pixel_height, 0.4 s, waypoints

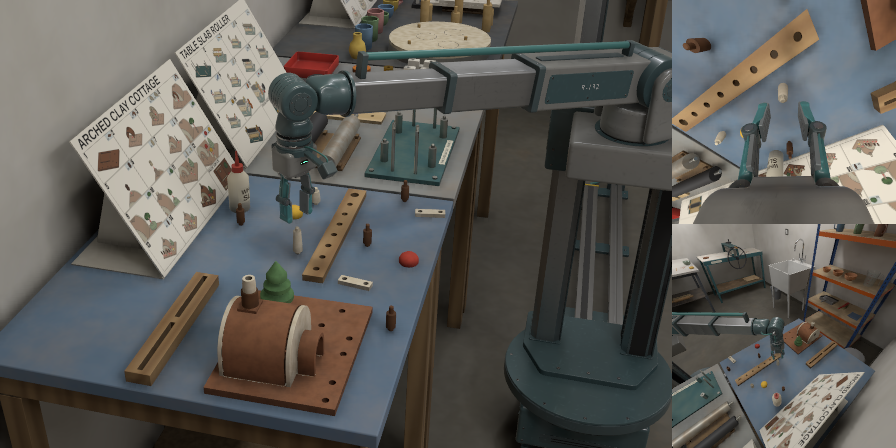R -77 843 1470, 0 100 0, -72 0 -70, 37. Base. Camera 942, 0 51 86, 100 0 0

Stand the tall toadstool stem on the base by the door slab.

R296237034500499500500
